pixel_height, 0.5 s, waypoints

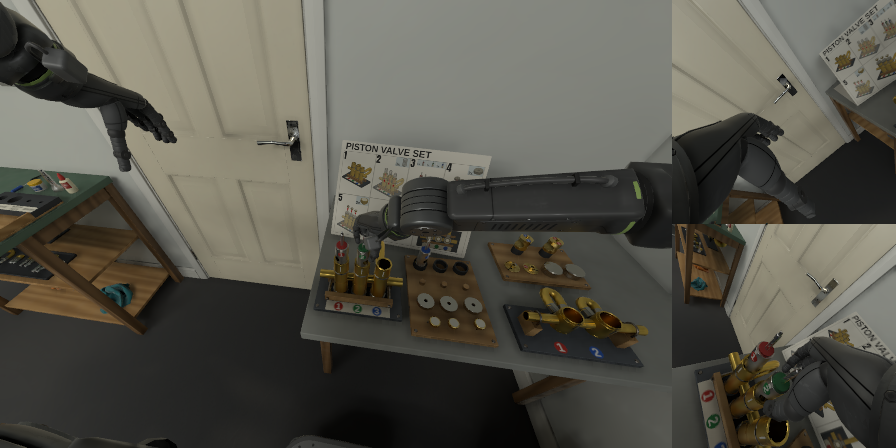R 61 383 333, -6 100 -2, -44 0 90, 28, tips 13 12 104, 12 67 105, 5 36 62, -9 35 53, -18 33 47. L -303 174 361, 0 100 0, -15 0 -99, 81, tips 13 10 103, 18 -89 104, 3 -90 105, -11 -90 102, -24 -88 86. Base. Camera 559, 0 68 73, 100 0 0

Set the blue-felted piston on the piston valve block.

R364237208500498500501t500500500i500500500m500500500r500500501l500500502 L148149386500500500500 B500500500
